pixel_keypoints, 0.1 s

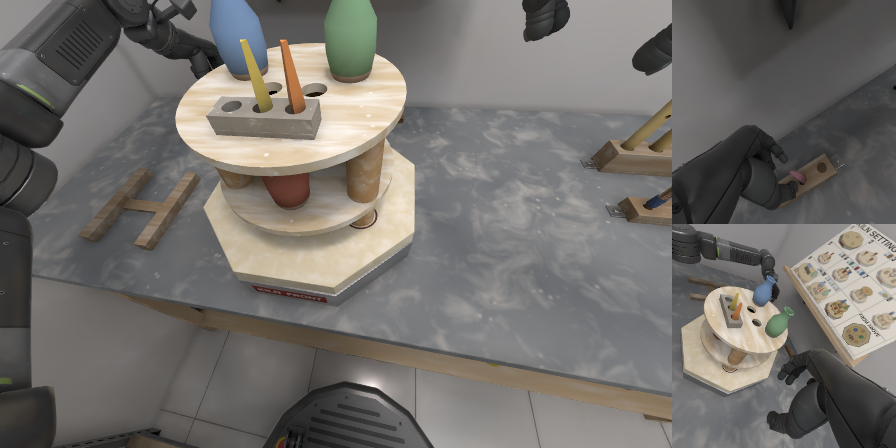R 156 -116 139, 6 56 83, -49 -70 51, 46, tips 15 17 125, 24 77 125, 7 78 125, -10 40 66, -22 39 60. L -261 -305 561, 18 58 80, -21 81 -54, 16, tips 15 -25 125, 15 -69 126, 6 -44 74, -10 -40 66, -21 -39 59. Base. Camera 363, -6 -56 -83

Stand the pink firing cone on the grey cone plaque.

R961019501838230491709179508t500500500i500500500m500500500r500500500l500500499 L356218514387313515393304508t500494500i500506500m500500500r500500500l500500499 B500500500
